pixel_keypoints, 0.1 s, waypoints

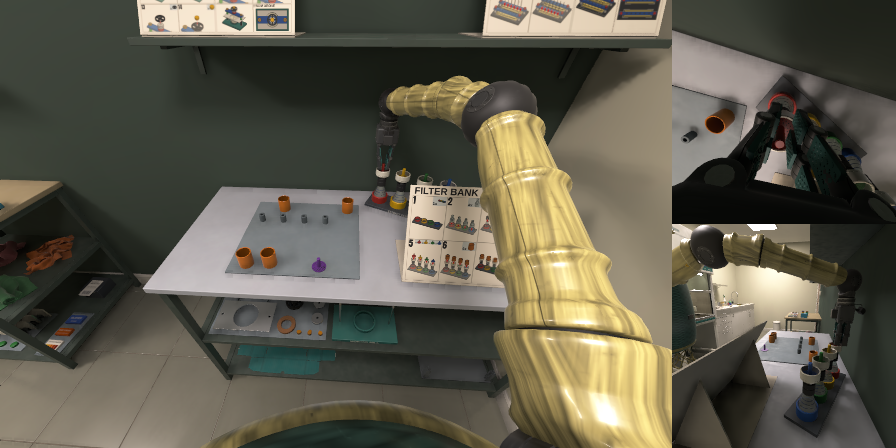R 193 -249 1009, 0 77 64, 100 4 -5, 18. Base. Head -13 40. Camera 644, 0 -76 -64

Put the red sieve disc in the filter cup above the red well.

R550360493537404494555405493 B500500500
